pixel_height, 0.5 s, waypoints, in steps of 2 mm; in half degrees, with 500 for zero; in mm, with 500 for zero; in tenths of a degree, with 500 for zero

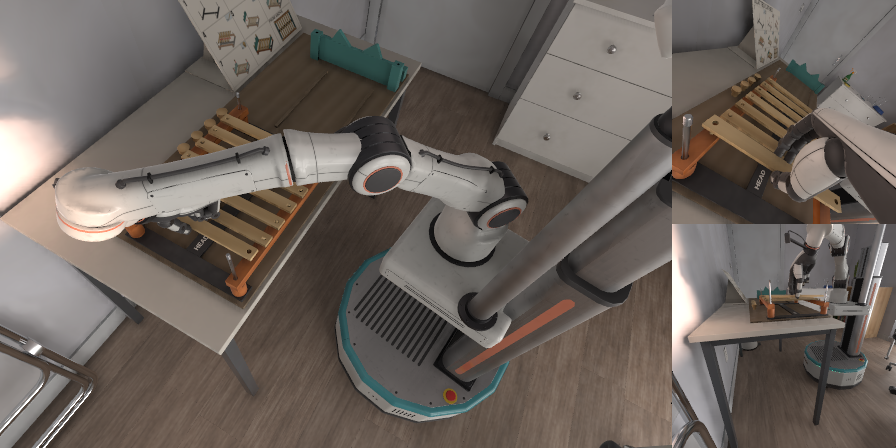R -253 720 454, 2 100 5, 48 -5 88, 22, tips 21 45 176, 34 88 178, 9 88 178, -14 60 79, -31 59 72. Base. Camera 1617, 7 84 54, 100 -8 0

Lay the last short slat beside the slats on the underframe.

R192221443499500500485t504534487i497484494m499484492r500500500l501500500
